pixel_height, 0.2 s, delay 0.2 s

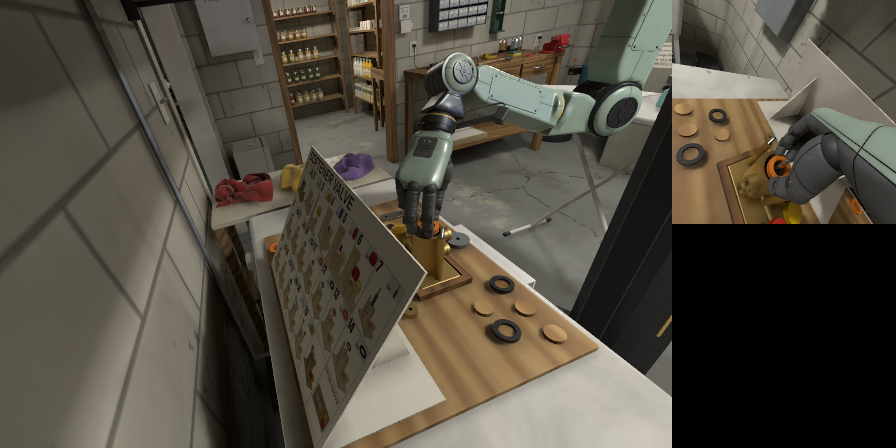R 135 336 486, 0 100 -1, -60 -1 -80, 34, tips 19 27 149, 31 79 150, 8 81 149, -14 51 67. Base. Camera 476, -7 55 83, 99 13 0

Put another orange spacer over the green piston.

R427221139500500500502t500499500i500501500m500501500r500500500 B500500500
